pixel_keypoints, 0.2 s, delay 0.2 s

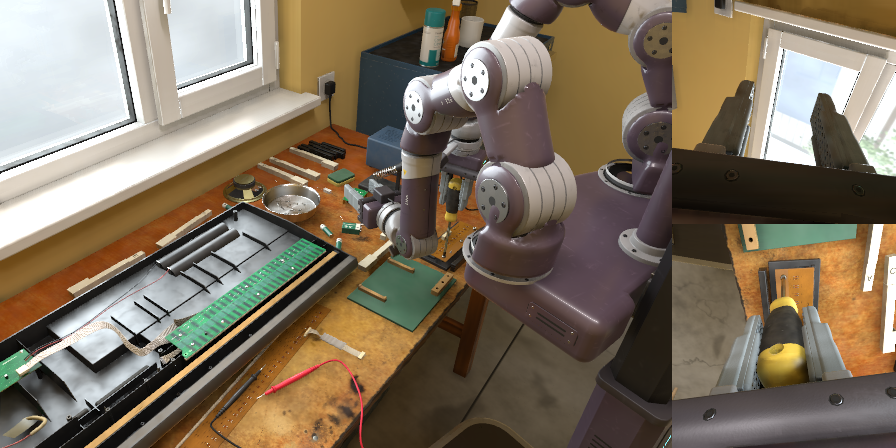R 253 -51 1175, -3 82 57, -85 -32 42, 33. L 55 -76 1201, -44 -48 76, -90 23 -37, 50. Base. Camera 1553, 4 -82 -57

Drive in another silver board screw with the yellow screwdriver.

R625396506619473510612467501 L551485500 B500500500
